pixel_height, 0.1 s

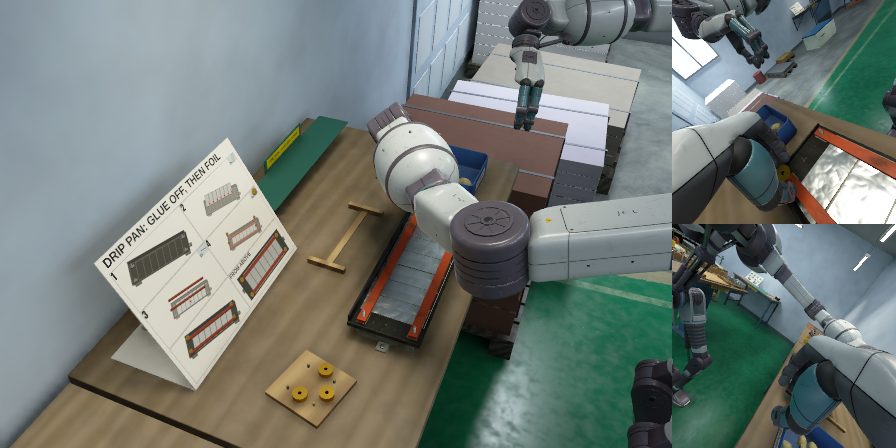R 453 773 1333, -6 96 -27, -22 -28 -93, 35, tips 21 31 153, 29 85 155, 6 86 155. L 210 894 1195, -1 100 0, -72 0 -70, 33, tips 21 -30 153, 30 -84 155, 6 -84 154. Base. Camera 962, 0 64 77, 100 0 0

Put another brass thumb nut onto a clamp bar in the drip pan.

R523119189500500500499t500501500m500500500 L425193069500500500499t500498500i500499500m500500501 B500500500
